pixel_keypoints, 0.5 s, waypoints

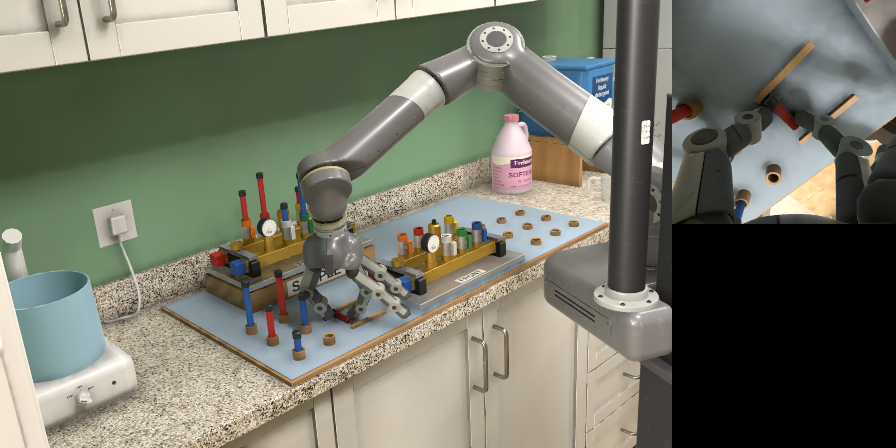R 8 165 1374, 10 88 47, 99 -4 -14, 25, tips 0 -25 176, 30 125 156, 0 23 178, -30 125 157. Camera 1502, -9 -95 -31

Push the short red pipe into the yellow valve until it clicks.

R495548500497626499507626500t500512498i500493506m500483496r500493506
